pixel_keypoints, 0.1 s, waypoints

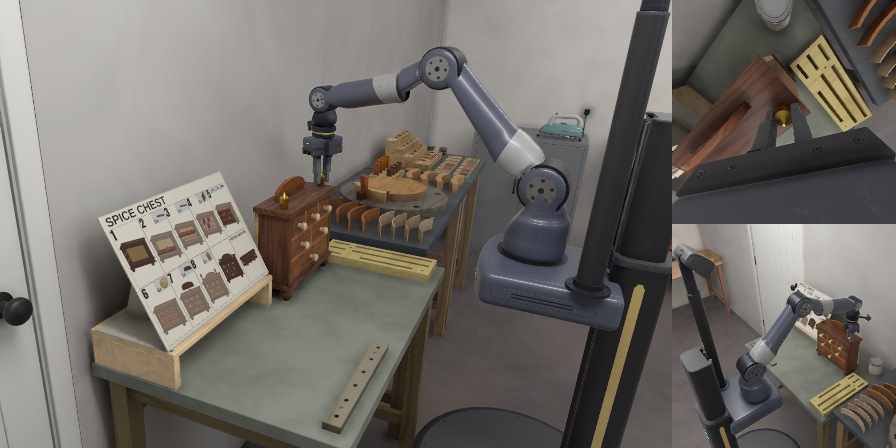R -42 -131 1532, -5 94 35, 74 -20 65, 22. Base. Camera 685, 5 -94 -35

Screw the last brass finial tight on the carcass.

R486368500477432497492428503 B500500500
